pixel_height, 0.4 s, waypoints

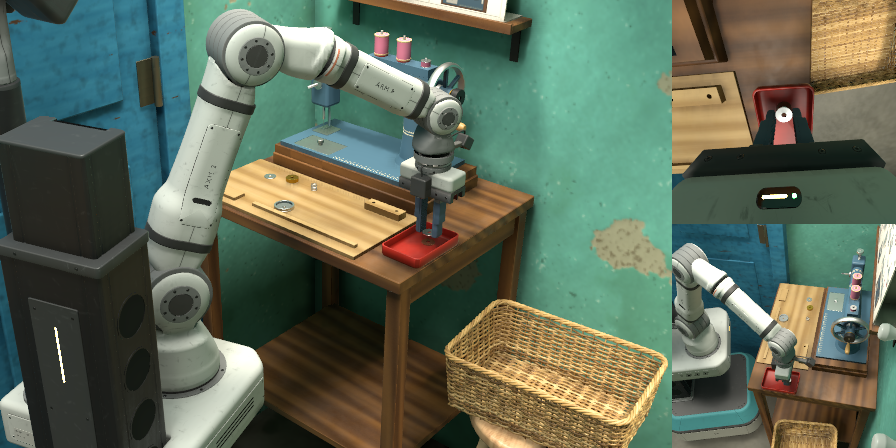R 177 757 1442, 0 100 1, 76 0 -65, 24. Base. Camera 793, 0 46 89, 100 -1 0

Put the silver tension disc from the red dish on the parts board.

R364192050500500500477 B500500500
